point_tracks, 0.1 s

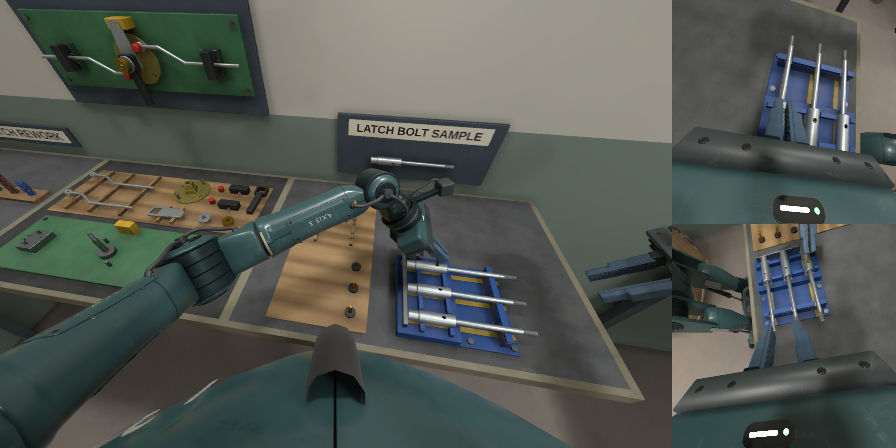R 406 92 387, -71 40 58, 16 -71 68, 26. L 214 61 517, 70 58 42, -17 70 -69, 5. Base. Camera 493, 0 -70 -72
0: (729.9, 258.8, 0.317)
1: (611.3, 297.4, 0.371)
2: (594.4, 270.9, 0.403)
10: (406.0, 218.4, 0.467)
11: (441.0, 258.0, 0.509)
12: (439.6, 248.5, 0.526)
base: (0.000, 0.000, 0.000)

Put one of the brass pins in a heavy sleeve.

10: (405.4, 220.6, 0.470)
11: (440.0, 258.8, 0.514)
12: (438.8, 250.9, 0.528)
